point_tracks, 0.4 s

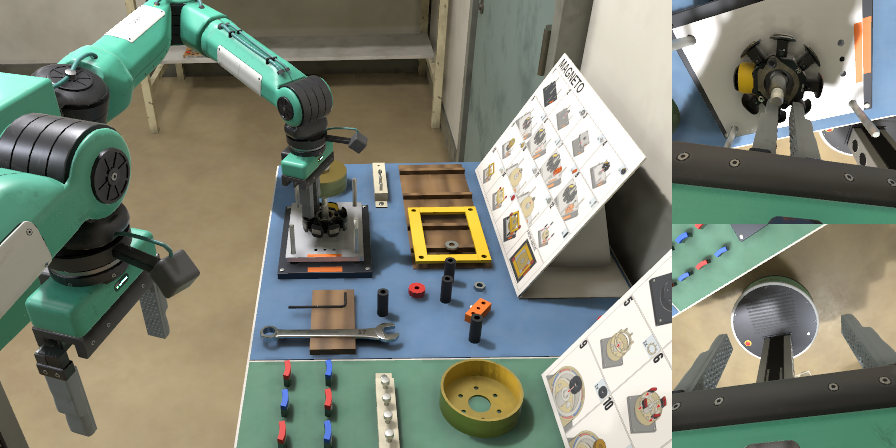R -192 130 607, 2 82 57, -32 54 -78, 110. L -45 -29 1223, 3 82 57, -42 52 -74, 12. Base. Camera 731, -2 -82 -57
0: (91.0, 262.4, 0.539)
1: (158.5, 320.9, 0.657)
2: (76.6, 424.2, 0.556)
10: (306.4, 148.1, 1.155)
11: (305.9, 211.3, 1.211)
12: (313.8, 202.4, 1.235)
base: (0.000, 0.000, 0.000)

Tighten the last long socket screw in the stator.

0: (91.2, 262.4, 0.539)
1: (158.7, 320.7, 0.657)
2: (76.9, 424.2, 0.556)
10: (307.0, 149.6, 1.152)
11: (314.3, 212.6, 1.208)
12: (305.9, 204.3, 1.231)
